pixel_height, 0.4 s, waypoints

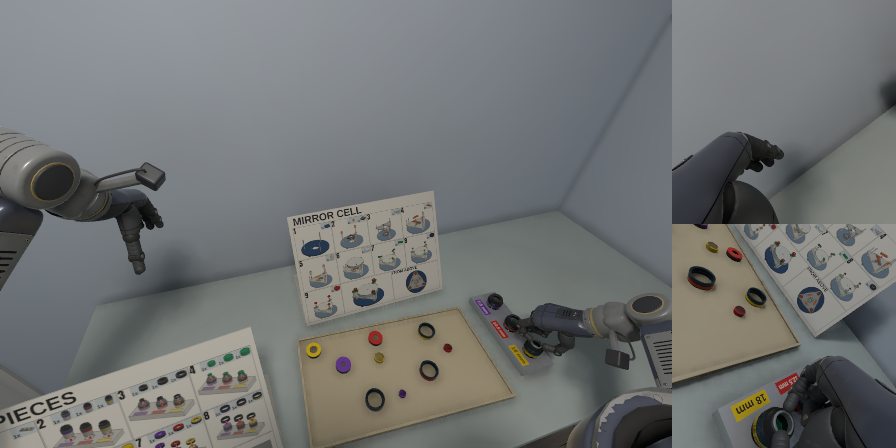R 471 658 363, 0 100 0, -72 0 69, 10, tips 16 29 107, 18 63 108, 7 45 63, -10 42 57, -22 42 52. L -332 352 383, 0 100 0, 24 0 -97, 96, tips 15 12 123, 21 -106 124, 4 -106 125, -13 -107 122, -28 -104 102. Base. Camera 717, 0 63 78, 100 0 0

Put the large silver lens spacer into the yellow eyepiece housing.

R534343059500500500497t500501499i500498500m500499501r500500500l500500500 L147242365500500500500 B500500500
